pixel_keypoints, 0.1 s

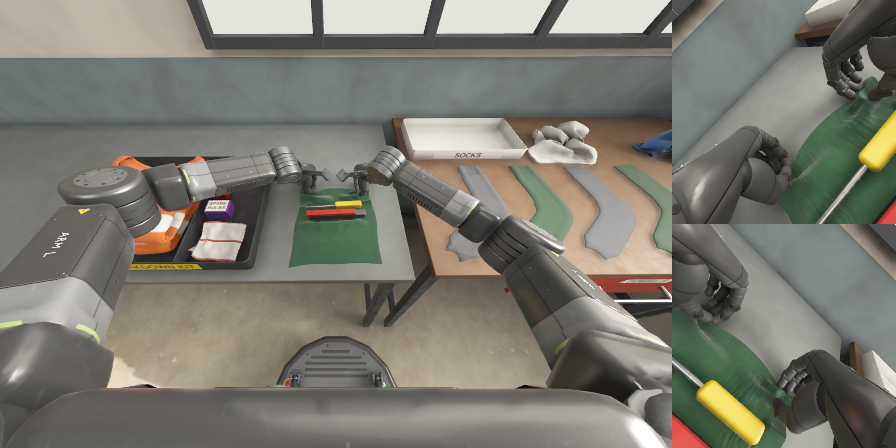R 81 -109 745, -1 56 83, -21 -81 55, 16, tips 16 35 122, 21 64 124, 4 67 124, -13 70 122, -28 71 110. L -87 -109 747, 1 57 82, -20 81 -56, 0, tips 17 -46 118, 21 -56 122, 4 -64 123, -13 -66 122, -28 -68 110. Base. Head 0 52. Camera 560, 0 -57 -82

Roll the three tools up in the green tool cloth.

R527411510526463498521443517t499482503i501512502m500506502r500501500l500501500 L469409505471457501474446508t499508504i500499502m500501500r500506500l501504500 B500500500
